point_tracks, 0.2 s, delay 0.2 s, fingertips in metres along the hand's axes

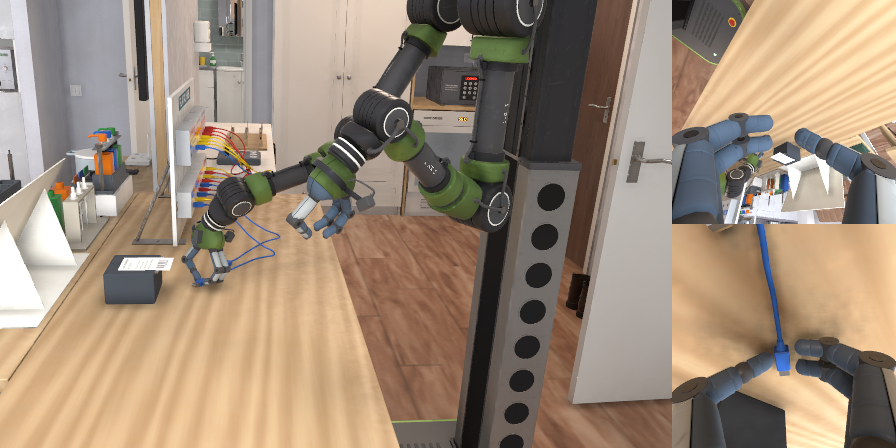R -327 144 1508, -13 98 11, 86 17 -49, 21, tips 0 -19 129, 12 19 130, -12 18 131. L -39 20 1051, -29 81 52, -69 20 -70, 21, tips 0 19 129, 12 -19 130, -12 -18 131. Base. Camera 1429, 5 -95 -31
0: (207.3, 233.8, 1.494)
1: (195.7, 280.0, 1.518)
2: (208.2, 283.6, 1.498)
3 thumb: (0.000, -0.019, 0.129)
4 index: (0.012, 0.019, 0.130)
5 middle: (-0.012, 0.018, 0.131)
10: (332.5, 175.6, 0.989)
11: (303.9, 237.4, 1.037)
12: (320.8, 232.3, 1.065)
13 thumb: (0.000, 0.019, 0.129)
14 index: (0.012, -0.019, 0.130)
15 middle: (-0.012, -0.018, 0.131)
base: (0.000, 0.000, 0.000)

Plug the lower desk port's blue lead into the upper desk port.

0: (207.4, 236.1, 1.496)
1: (195.7, 282.1, 1.519)
2: (208.2, 285.8, 1.499)
3 thumb: (0.000, -0.019, 0.130)
5 middle: (-0.012, 0.019, 0.131)
10: (332.8, 175.5, 0.989)
11: (304.1, 237.3, 1.037)
12: (321.1, 232.2, 1.065)
15 middle: (-0.012, -0.018, 0.130)
